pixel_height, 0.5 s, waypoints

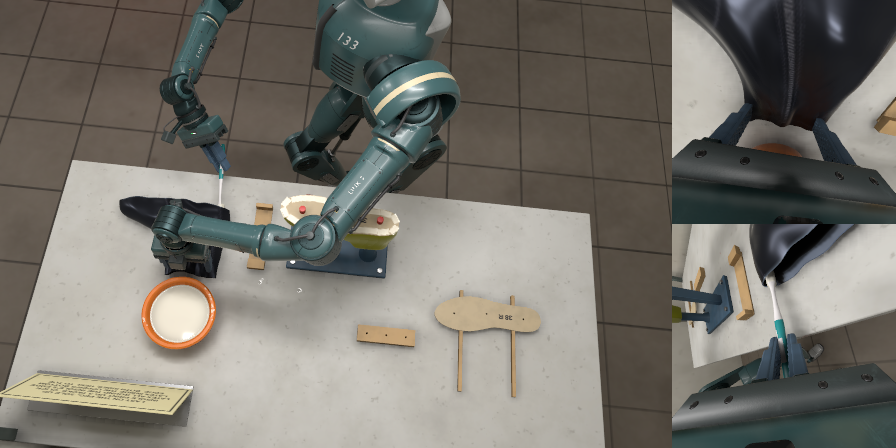R -227 1310 663, 43 70 -57, -80 59 11, 11. L -290 1321 414, -2 100 -9, 100 1 -9, 85. Base. Camera 1346, 4 93 37, 100 -4 0

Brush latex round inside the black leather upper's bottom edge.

R220165033502490571489 L188264021500500500500 B500500500
